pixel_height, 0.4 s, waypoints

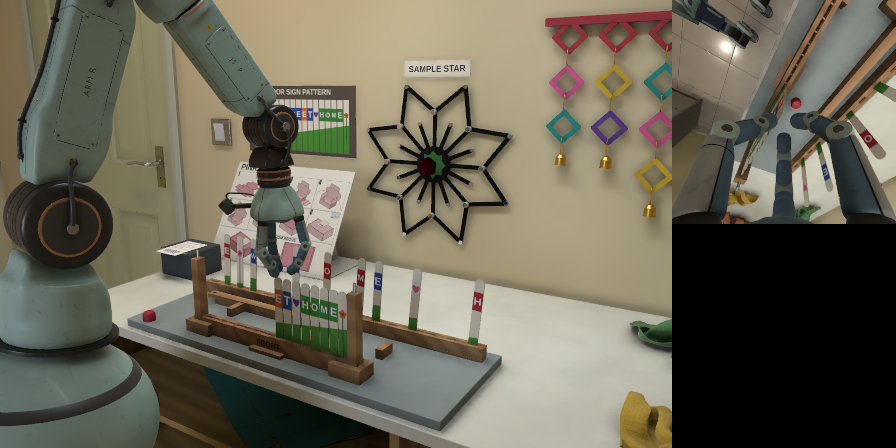R -104 336 1050, 4 100 -2, 57 -1 82, 19, tips 0 -17 146, 15 9 146, -15 9 147. Base. Camera 522, 0 24 97, 100 2 0

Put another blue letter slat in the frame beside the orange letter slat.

R361246201501500502499t500500500i501500500m501499499 B500500500
